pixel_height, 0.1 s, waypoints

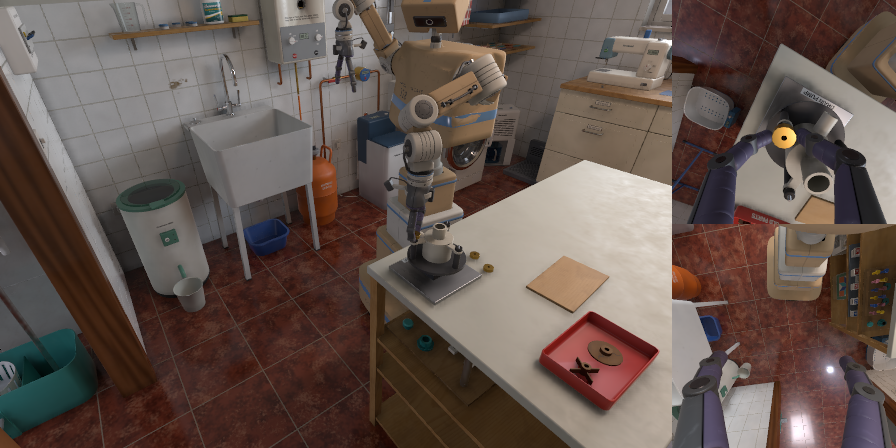R 20 314 1408, 0 100 0, 39 0 -92, 126, tips 0 -74 146, 0 74 147. L 178 552 787, 0 100 0, 43 0 90, 24, tips 0 21 146, 0 -20 147. Base. Camera 702, -3 55 84, 100 5 0

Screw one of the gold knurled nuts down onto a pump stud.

R344083387500500500500 L414232150500563500482t500489496i500512495 B499500500
